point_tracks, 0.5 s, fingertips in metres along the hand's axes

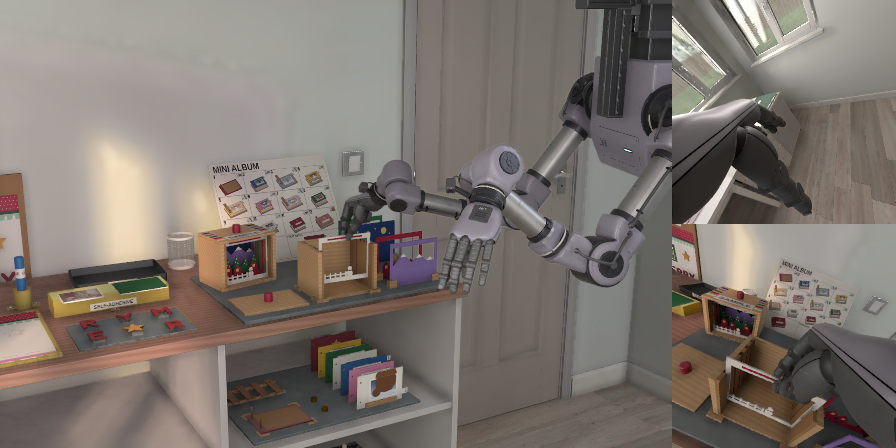R 29 26 2205, -33 92 19, -46 -33 82, 3, tips 15 36 125, 21 54 126, 5 54 125, -12 42 56, -28 40 51. L 215 96 1468, -14 97 19, 40 -13 91, 96, tips 15 12 123, 26 -105 124, 5 -106 125, -16 -106 122, -40 -102 103. Base. Camera 747, 0 -97 -25
0: (361.3, 190.6, 2.182)
1: (347.9, 234.1, 2.196)
2: (343.9, 231.2, 2.215)
3 thumb: (0.015, 0.036, 0.125)
4 index: (0.021, 0.054, 0.126)
5 middle: (0.005, 0.054, 0.125)
6 ring: (-0.012, 0.042, 0.056)
7 little: (-0.028, 0.040, 0.051)
10: (468.0, 211.2, 1.445)
11: (465.0, 271.4, 1.521)
12: (447.7, 283.5, 1.416)
13 thumb: (0.015, 0.012, 0.123)
14 index: (0.026, -0.105, 0.124)
15 middle: (0.005, -0.106, 0.125)
16 ring: (-0.016, -0.106, 0.122)
17 little: (-0.040, -0.102, 0.103)
base: (0.000, 0.000, 0.000)

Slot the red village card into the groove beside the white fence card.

0: (387.7, 181.0, 2.255)
1: (377.2, 224.7, 2.259)
2: (369.3, 219.5, 2.295)
3 thumb: (0.015, 0.027, 0.125)
4 index: (0.022, 0.066, 0.126)
5 middle: (0.005, 0.065, 0.125)
6 ring: (-0.011, 0.040, 0.066)
7 little: (-0.027, 0.038, 0.058)
10: (468.1, 211.3, 1.445)
11: (465.1, 271.5, 1.521)
12: (447.8, 283.6, 1.416)
